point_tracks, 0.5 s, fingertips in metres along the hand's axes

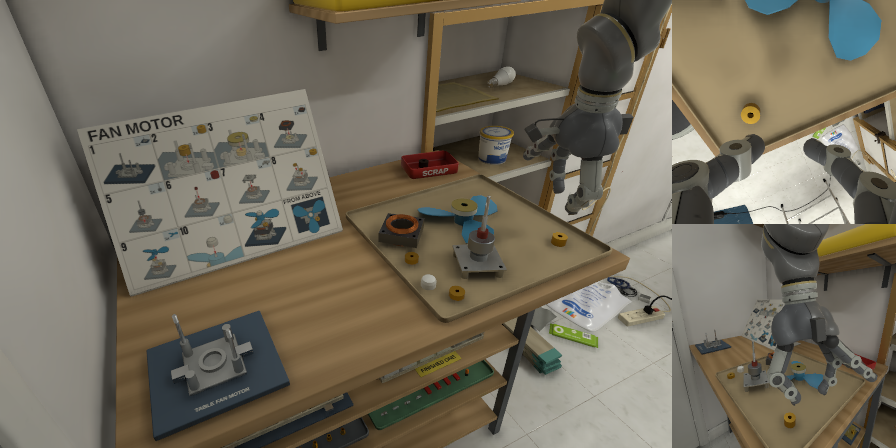R 435 -58 769, 10 76 64, 2 -65 76, 39, tips 0 -32 176, 30 124 157, 0 31 178, -30 123 159. Base. Camera 488, -5 -84 -55
0: (584.0, 134.8, 0.692)
1: (572.4, 201.6, 0.747)
2: (559.4, 182.9, 0.792)
3 thumb: (0.000, -0.032, 0.176)
4 index: (0.030, 0.124, 0.157)
5 middle: (0.000, 0.031, 0.178)
6 ring: (-0.030, 0.123, 0.159)
base: (0.000, 0.000, 0.000)

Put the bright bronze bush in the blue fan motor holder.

0: (589.8, 138.9, 0.667)
1: (576.3, 210.2, 0.712)
2: (563.9, 192.5, 0.760)
3 thumb: (0.000, -0.033, 0.175)
4 index: (0.030, 0.124, 0.158)
5 middle: (0.000, 0.030, 0.178)
6 ring: (-0.030, 0.125, 0.157)
